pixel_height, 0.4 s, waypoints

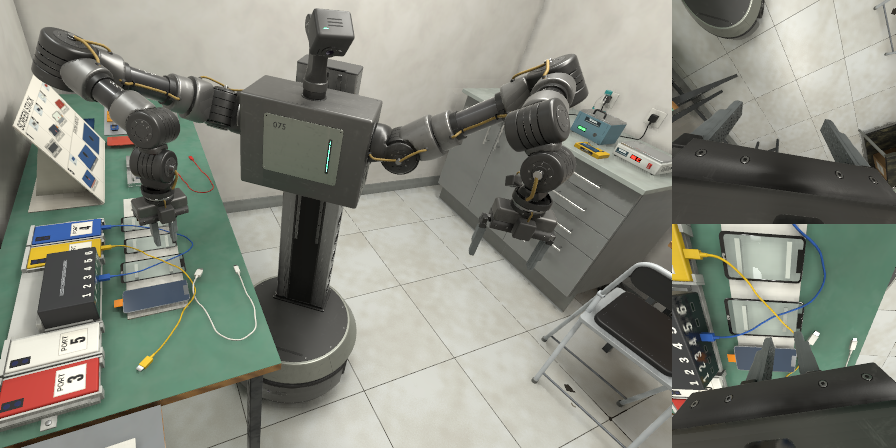R -333 659 746, -1 100 1, 77 0 64, 28. L 417 492 610, 0 100 0, 97 0 -23, 110. Base. Camera 765, 8 60 80, 99 -14 0

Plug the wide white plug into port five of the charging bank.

R187253072500549500500 L501255273 B500500500
